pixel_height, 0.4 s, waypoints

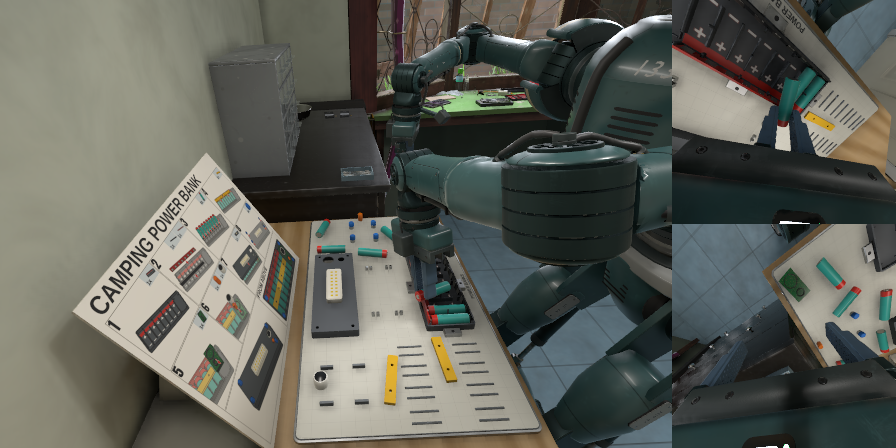R 152 362 856, 0 100 0, -32 0 -95, 110. L 132 435 489, 10 97 -21, 40 -24 -89, 17. Base. Camera 499, -3 52 85, 100 5 0

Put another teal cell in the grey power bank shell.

R404166137 L434284057495546498483 B500500500
